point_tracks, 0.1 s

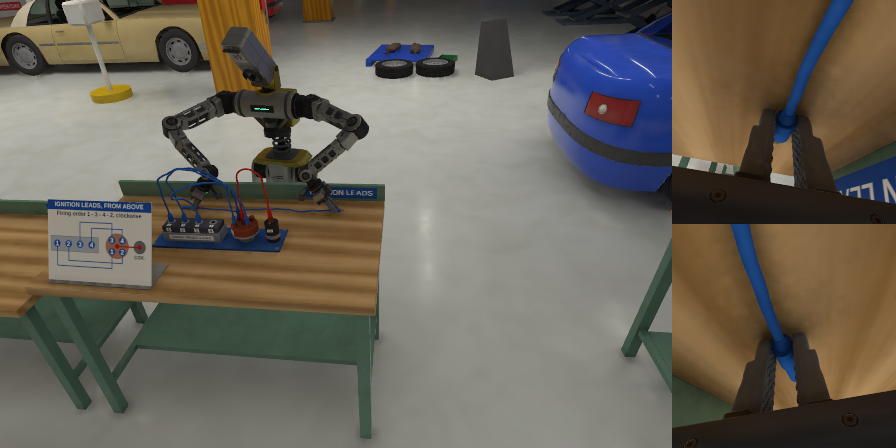R -652 -79 1998, -48 70 53, -12 55 -83, 16. L -5 -67 1914, 60 70 38, 12 -55 83, 16. Base. Camera 1013, -6 -83 -55
0: (202.0, 186.6, 1.934)
1: (195.3, 203.8, 2.013)
2: (192.3, 207.9, 1.984)
10: (317.1, 188.0, 1.868)
11: (334.3, 205.8, 1.928)
12: (333.4, 210.0, 1.899)
base: (0.000, 0.000, 0.000)

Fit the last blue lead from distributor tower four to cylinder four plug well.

0: (201.9, 187.0, 1.935)
1: (194.6, 205.2, 2.007)
2: (192.9, 207.4, 1.990)
10: (317.5, 188.7, 1.868)
11: (334.5, 207.3, 1.923)
12: (334.0, 209.7, 1.907)
